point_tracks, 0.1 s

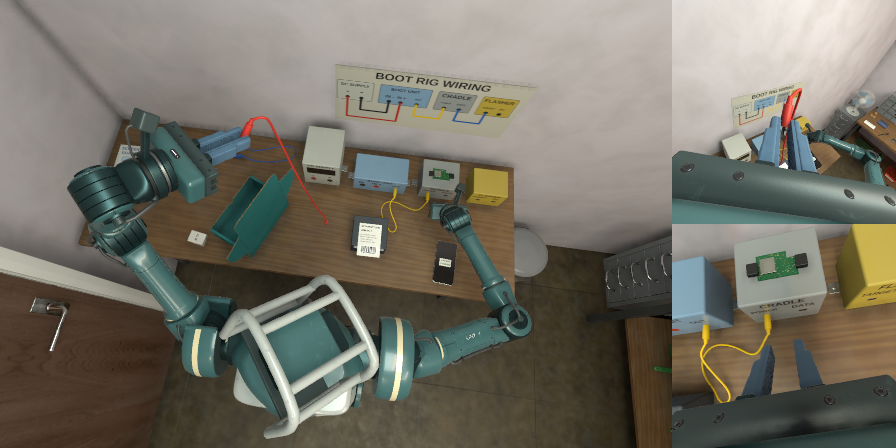R 352 -60 1294, 4 -24 97, 100 6 -2, 25. L -154 -134 608, 71 -46 53, 65 72 -23, 10. Base. Camera 1322, 0 -32 -95
0: (448.6, 212.8, 1.178)
1: (432.9, 204.6, 1.295)
2: (446.4, 205.4, 1.294)
10: (166.2, 167.8, 0.544)
11: (243.3, 144.8, 0.605)
12: (232.0, 132.0, 0.612)
base: (0.000, 0.000, 0.000)

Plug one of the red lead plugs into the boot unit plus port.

0: (448.7, 212.8, 1.178)
1: (432.9, 204.7, 1.295)
2: (446.5, 205.5, 1.294)
10: (194.9, 149.2, 0.567)
11: (263.6, 127.3, 0.632)
12: (256.1, 119.4, 0.636)
